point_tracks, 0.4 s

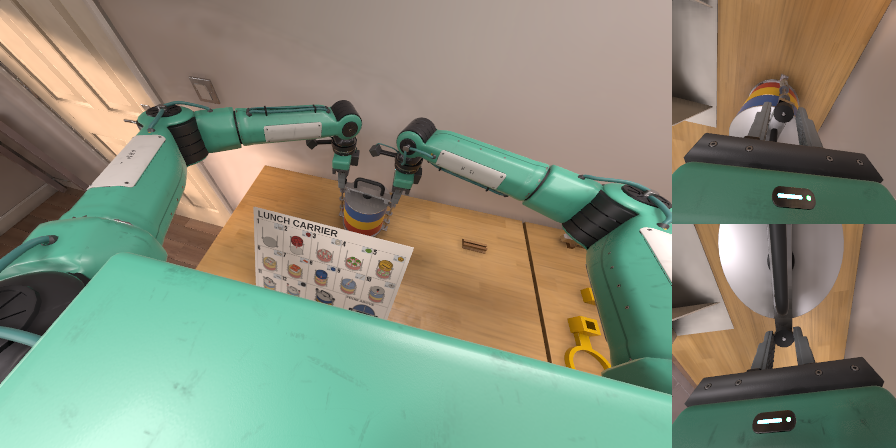R 187 -89 700, 0 54 84, 25 -82 52, 27. L 22 -146 734, 0 54 84, 18 -83 53, 36. Base. Camera 740, 0 -54 -84
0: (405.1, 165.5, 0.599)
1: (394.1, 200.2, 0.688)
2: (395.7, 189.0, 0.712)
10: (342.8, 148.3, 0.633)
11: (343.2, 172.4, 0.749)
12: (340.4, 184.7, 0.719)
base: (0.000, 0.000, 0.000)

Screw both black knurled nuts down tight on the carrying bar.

0: (405.1, 165.4, 0.599)
1: (394.9, 202.2, 0.684)
2: (394.9, 187.1, 0.717)
10: (342.7, 148.1, 0.634)
11: (343.3, 174.0, 0.746)
12: (339.9, 182.8, 0.724)
